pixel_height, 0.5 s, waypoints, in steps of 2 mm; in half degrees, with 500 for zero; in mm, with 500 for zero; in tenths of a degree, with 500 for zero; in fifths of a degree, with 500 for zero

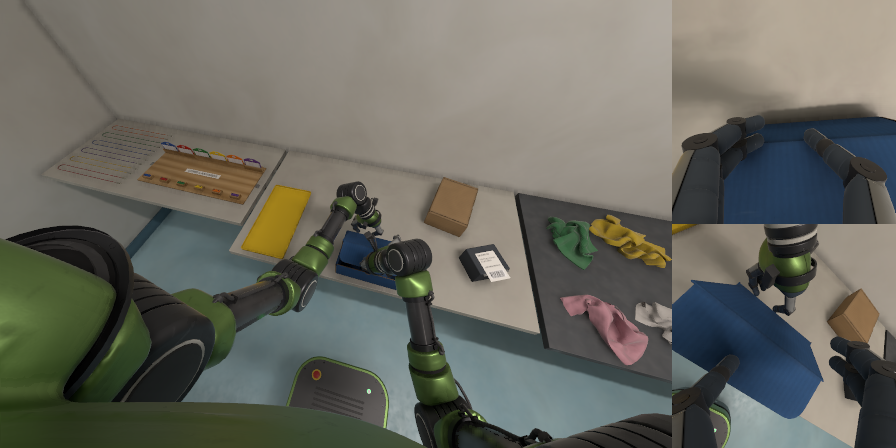R 144 676 369, 19 74 65, 82 -48 30, 99, tips 0 -59 145, 12 58 146, -12 57 146. L 120 804 528, 3 98 17, 89 5 -45, 43, tips 0 31 146, 12 -29 146, -12 -29 147. Base. Head 15 55. Camera 1698, 0 82 57, 100 0 0

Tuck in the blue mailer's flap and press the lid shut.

R379253486475501507499t500501500i500499500m500499500 L366230446501500499501t500500499i500500500m500500500 B500501500 E501500
